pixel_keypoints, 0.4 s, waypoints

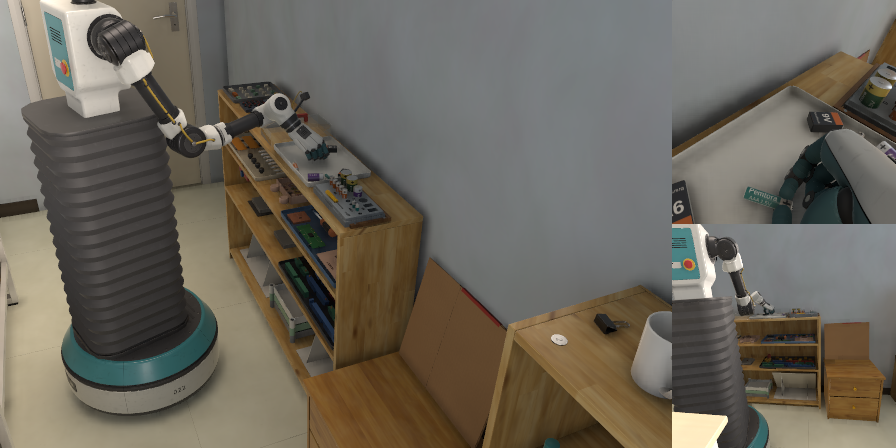R -51 -218 2043, 28 64 72, 70 38 -61, 0, tips 17 35 106, 19 54 108, 7 44 63, -10 42 56, -22 41 51. Base. Camera 1723, 3 -86 -50

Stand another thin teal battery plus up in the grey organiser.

R485345465486392461491395462t500507497i501494496m500500500r500502499l500501499 B500500500
